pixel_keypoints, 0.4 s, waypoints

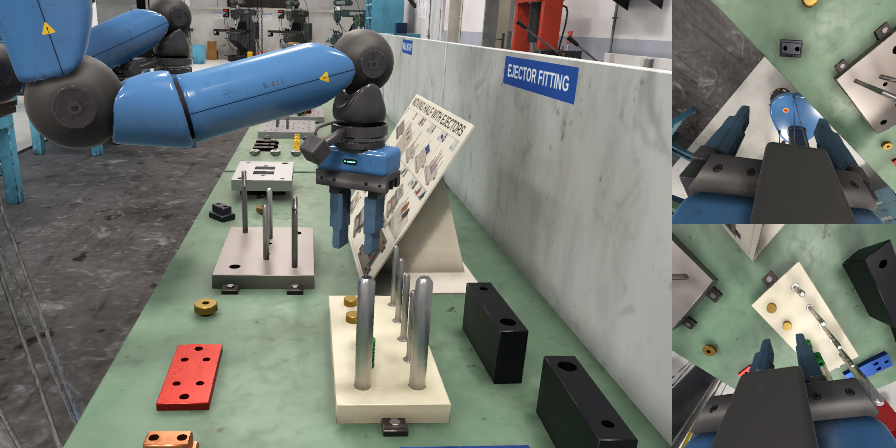R 26 20 799, -2 95 31, 90 16 -42, 34. L -309 -168 1201, -2 95 31, 60 26 -75, 94. Base. Camera 398, 2 -95 -31

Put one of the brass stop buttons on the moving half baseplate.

R522401500501531500538541500 L338276501354377501330363501
